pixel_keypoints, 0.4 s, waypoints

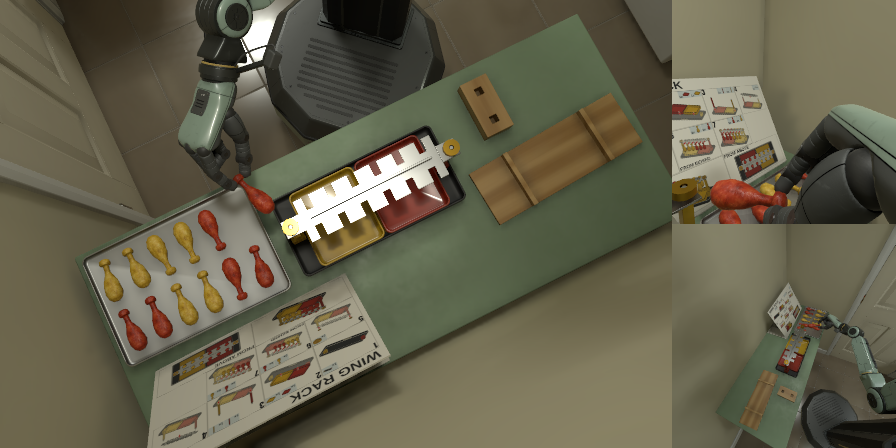R -171 -84 1016, 29 67 69, -63 67 -39, 5, tips 20 40 148, 21 73 150, 8 54 76, -13 52 67. Base. Camera 2028, -1 -12 -99

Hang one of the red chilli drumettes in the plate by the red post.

R409342418438421430436434427t502518494i503482493m500499501r500500500 B500500500
